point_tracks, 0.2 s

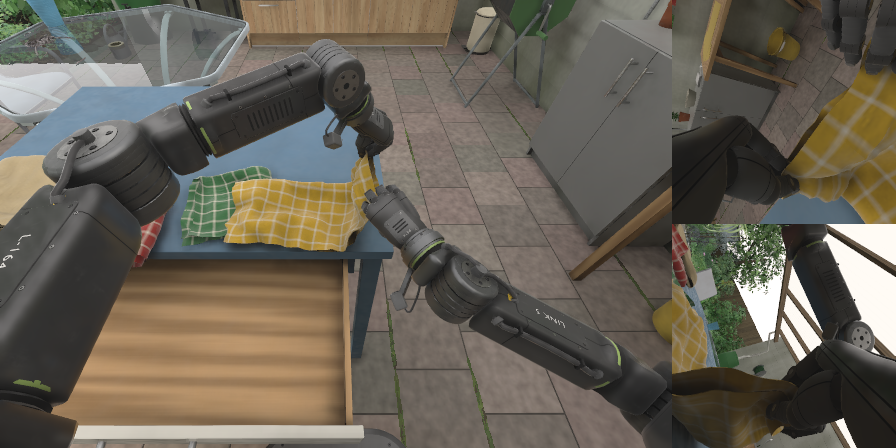R 60 -35 511, -17 -37 91, -65 -65 -39, 0, tips 13 32 105, 19 42 105, 4 40 106, -11 38 102, -24 40 92. L 59 -139 585, -18 29 94, -98 -5 -17, 0, tips 12 -34 105, 16 -43 106, 2 -38 105, -11 -39 103, -24 -40 92. Base. Head 0 50. Camera 1269, 0 -64 -77
0: (393.8, 230.5, 0.401)
1: (372.9, 207.0, 0.514)
2: (365.9, 199.2, 0.507)
3: (0.013, 0.032, 0.105)
4: (0.019, 0.042, 0.105)
5: (0.004, 0.040, 0.106)
6: (-0.011, 0.038, 0.102)
7: (-0.024, 0.040, 0.092)
10: (385.6, 114.8, 0.473)
11: (360.0, 152.8, 0.583)
12: (369.7, 153.8, 0.587)
13: (0.012, -0.034, 0.105)
14: (0.016, -0.043, 0.106)
15: (0.002, -0.038, 0.105)
16: (-0.011, -0.039, 0.103)
17: (-0.024, -0.040, 0.092)
base: (0.000, 0.000, 0.000)
head: (0.000, 0.871)

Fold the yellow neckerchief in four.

0: (372.8, 220.6, 0.389)
1: (356.1, 199.5, 0.502)
2: (347.3, 192.8, 0.495)
3: (0.014, 0.051, 0.098)
4: (0.017, 0.033, 0.102)
5: (0.004, 0.033, 0.102)
7: (-0.023, 0.040, 0.092)
10: (358.7, 104.6, 0.464)
11: (342.2, 147.1, 0.575)
12: (352.3, 147.4, 0.578)
13: (0.015, -0.051, 0.098)
14: (0.016, -0.032, 0.102)
15: (0.003, -0.034, 0.103)
16: (-0.011, -0.039, 0.102)
17: (-0.023, -0.041, 0.092)
head: (-0.003, 0.871)
